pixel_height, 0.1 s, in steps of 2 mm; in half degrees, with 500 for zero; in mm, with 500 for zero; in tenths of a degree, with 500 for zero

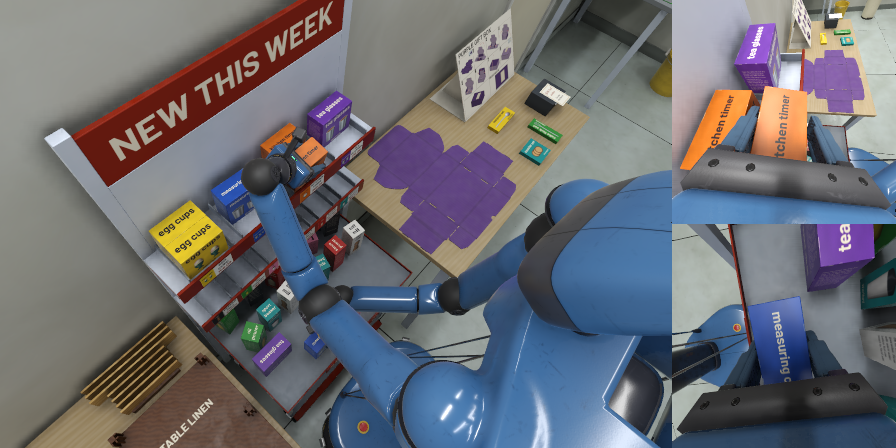R 49 1389 347, -22 94 -26, -76 0 65, 60. L -11 844 647, 41 60 69, 72 25 -65, 67. Base. Camera 2160, 6 87 48, 100 -7 0

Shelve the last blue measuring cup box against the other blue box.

R315344388500501500497 L307157658500500500499 B500500500
